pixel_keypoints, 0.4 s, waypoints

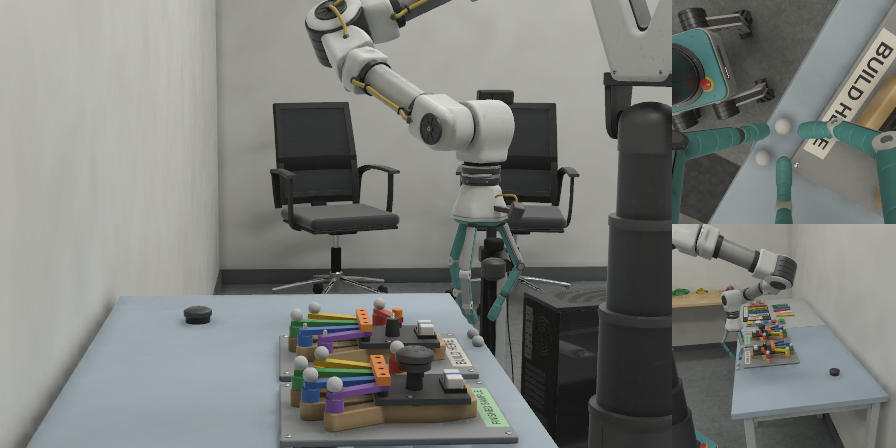R 219 139 1675, 0 99 16, -100 1 -6, 30, tips 0 -22 199, 19 11 199, -19 11 199. Base. Camera 458, 0 -99 -16

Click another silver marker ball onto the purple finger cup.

R641556505654669504625669505t500500500i500500500m501500500 B500500500
